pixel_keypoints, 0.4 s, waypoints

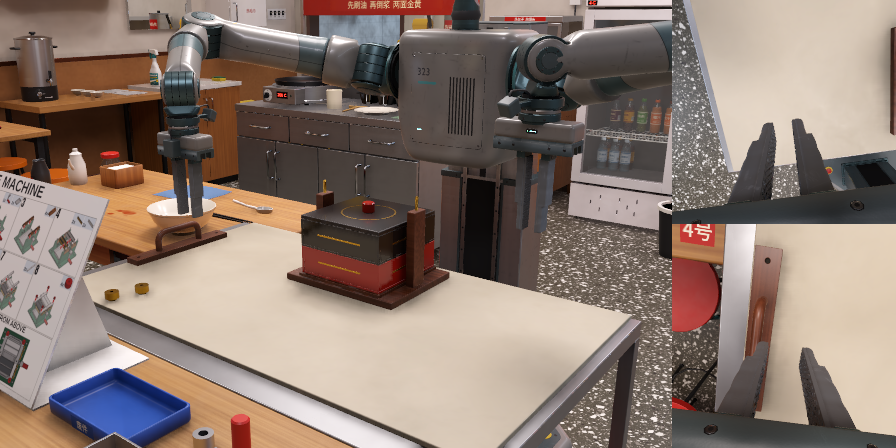R -315 -31 1548, 2 96 29, 77 17 -61, 35. L 315 -2 1157, 1 96 29, -77 -18 61, 19. Base. Camera 517, -1 -96 -29

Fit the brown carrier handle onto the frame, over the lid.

R336406513333484513349489513 L698387500 B500500500
